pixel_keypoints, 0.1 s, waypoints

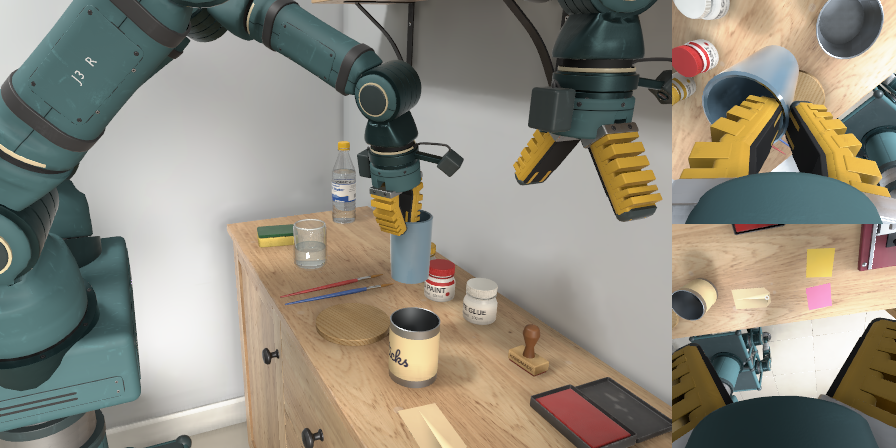R 230 -24 512, 1 94 34, 37 31 -88, 87. L 95 -4 795, 14 87 47, -65 44 -62, 3. Camera 481, -1 -94 -34

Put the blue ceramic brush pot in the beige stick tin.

R756267501 L559401429563524437571515434
